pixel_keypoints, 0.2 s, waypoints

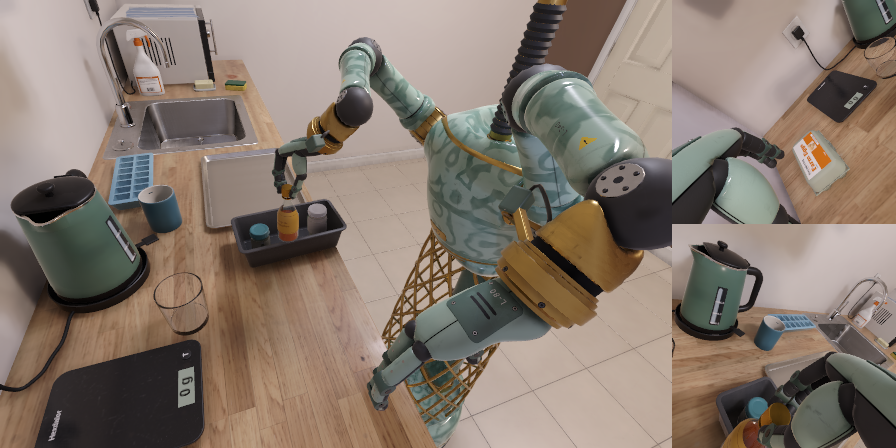R -92 -64 614, -22 86 45, -76 -44 47, 14, tips 13 24 105, 18 50 106, 3 50 105. L 83 132 296, -5 77 64, 94 -18 28, 81, tips 13 10 103, 18 -89 104, 3 -89 105. Camera 563, 5 -77 -64

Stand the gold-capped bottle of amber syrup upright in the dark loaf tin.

R465321583456413586450407578t502513496i499489496m501497498 L630586503635693502540742502
